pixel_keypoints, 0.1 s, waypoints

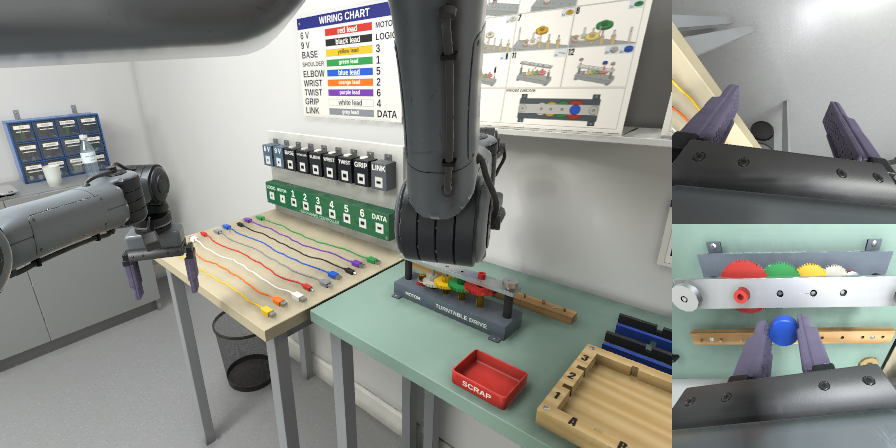R 269 54 839, 6 93 35, -80 -17 58, 31. L -330 125 821, 5 94 35, -98 11 -15, 94. Base. Camera 1261, -5 -94 -35

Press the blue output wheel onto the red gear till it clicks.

R648457440649549454638547431 L319508500 B500500500
